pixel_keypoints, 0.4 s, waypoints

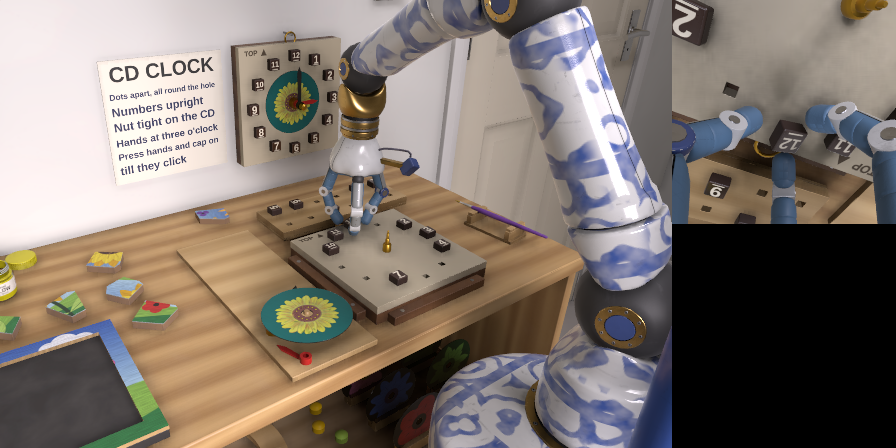R 28 -7 975, -5 90 44, -85 19 -50, 35, tips 0 -25 146, 23 13 146, -22 13 146. Base. Camera 489, 3 -89 -46

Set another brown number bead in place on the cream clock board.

R522377494531475496501485493t500499501i501500500m500500500 B500500500
